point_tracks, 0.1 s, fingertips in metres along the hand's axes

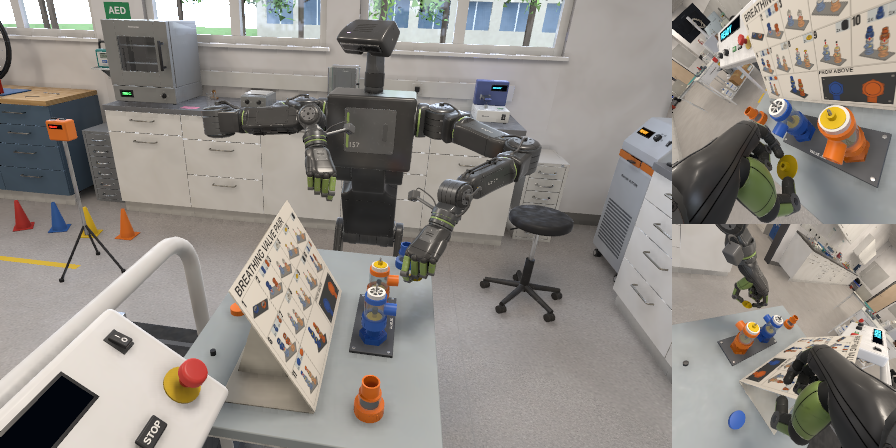R -27 -66 1174, -3 91 41, 27 41 -87, 7, tips 17 31 107, 18 63 108, 6 43 74, -10 40 66, -22 39 59. L 193 133 1050, -2 91 42, 69 -29 66, 17, tips 17 -24 107, 18 -67 108, 6 -45 64, -10 -42 58, -22 -41 52. Base. Camera 692, 3 -90 -43
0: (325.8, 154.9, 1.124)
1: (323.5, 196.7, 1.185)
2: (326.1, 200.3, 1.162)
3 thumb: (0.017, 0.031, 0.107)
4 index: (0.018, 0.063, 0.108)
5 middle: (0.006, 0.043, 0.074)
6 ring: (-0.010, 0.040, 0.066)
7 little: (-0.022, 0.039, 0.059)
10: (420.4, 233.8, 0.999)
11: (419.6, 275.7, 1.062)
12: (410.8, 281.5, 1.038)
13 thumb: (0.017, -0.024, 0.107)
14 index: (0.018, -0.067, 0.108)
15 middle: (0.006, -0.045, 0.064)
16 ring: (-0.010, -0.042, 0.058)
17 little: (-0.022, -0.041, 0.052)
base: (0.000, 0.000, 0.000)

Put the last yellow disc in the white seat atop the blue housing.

0: (325.7, 155.2, 1.124)
1: (323.5, 197.0, 1.185)
2: (326.0, 200.6, 1.162)
4 index: (0.017, 0.063, 0.108)
5 middle: (0.006, 0.044, 0.075)
7 little: (-0.021, 0.039, 0.059)
10: (408.4, 226.5, 0.960)
11: (406.4, 271.7, 1.018)
12: (400.8, 275.0, 1.005)
13 thumb: (0.018, -0.027, 0.106)
14 index: (0.018, -0.063, 0.107)
16 ring: (-0.010, -0.041, 0.058)
17 little: (-0.021, -0.041, 0.052)
